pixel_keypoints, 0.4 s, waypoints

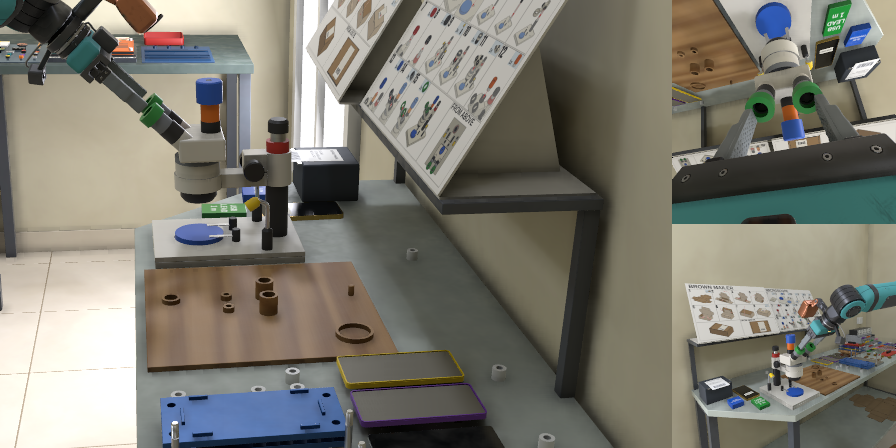R -310 -198 1573, 69 62 37, -19 -35 92, 72. Camera 637, 4 -94 -35

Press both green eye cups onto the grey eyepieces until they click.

R250241503309331502309310502
